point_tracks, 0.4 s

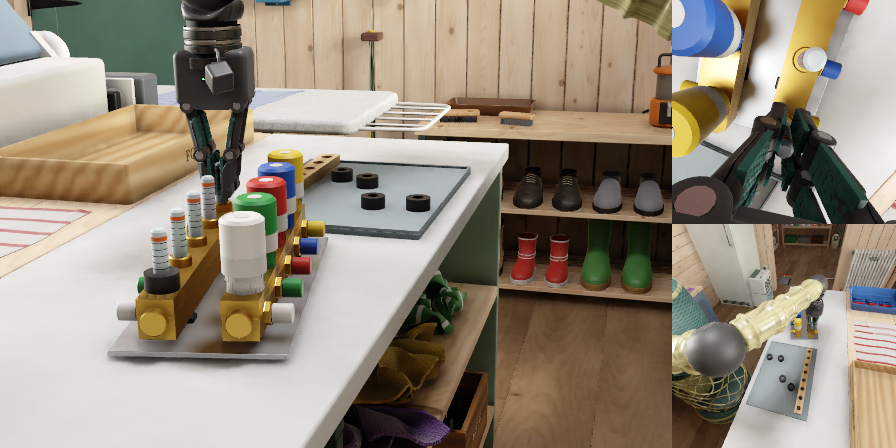R -132 -52 1103, 2 96 28, -99 0 10, 7. Camera 350, -2 -96 -28
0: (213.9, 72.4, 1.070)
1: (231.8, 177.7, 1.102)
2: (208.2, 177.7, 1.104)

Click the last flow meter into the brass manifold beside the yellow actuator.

0: (213.1, 70.0, 1.069)
1: (237.7, 175.2, 1.100)
2: (201.9, 175.4, 1.105)
